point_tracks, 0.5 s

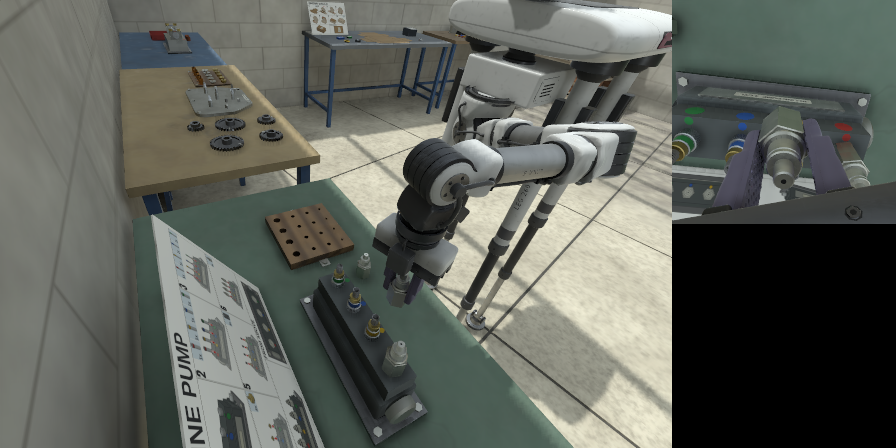R 107 108 527, -7 76 64, 74 48 -48, 32. Base. Camera 596, 8 -77 -64
0: (416.1, 234.3, 0.450)
1: (386.3, 278.8, 0.539)
2: (412.2, 296.7, 0.515)
base: (0.000, 0.000, 0.000)

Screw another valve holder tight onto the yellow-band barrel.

0: (395.9, 241.3, 0.406)
1: (368.1, 292.7, 0.490)
2: (392.0, 304.2, 0.477)
